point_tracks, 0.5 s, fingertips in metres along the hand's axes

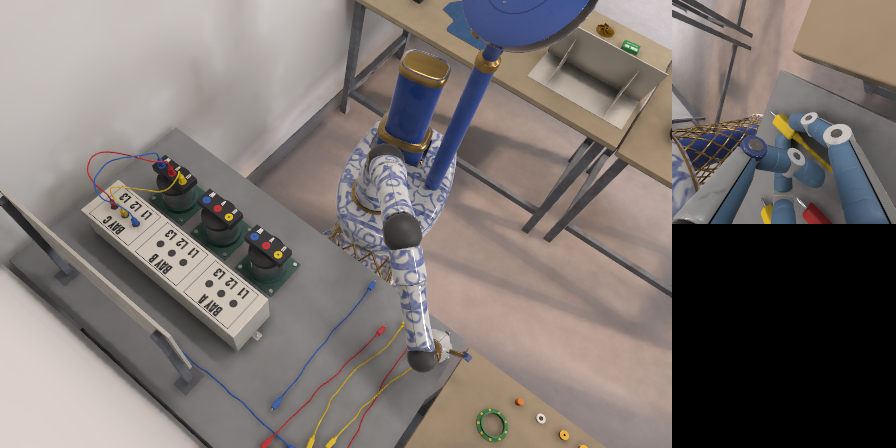R 318 339 1525, 40 1 91, -62 74 26, 22, tips 0 28 103, 13 7 149, -13 6 147. Base. Camera 1488, 8 -48 -87
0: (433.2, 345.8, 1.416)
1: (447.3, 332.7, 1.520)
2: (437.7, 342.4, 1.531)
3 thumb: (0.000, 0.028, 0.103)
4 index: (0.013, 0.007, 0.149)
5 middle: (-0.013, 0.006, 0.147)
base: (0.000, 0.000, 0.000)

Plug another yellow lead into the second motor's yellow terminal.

0: (433.2, 345.8, 1.416)
1: (445.3, 334.7, 1.522)
2: (439.7, 340.3, 1.529)
3 thumb: (0.000, 0.028, 0.102)
4 index: (-0.001, 0.001, 0.142)
5 middle: (0.001, 0.002, 0.141)
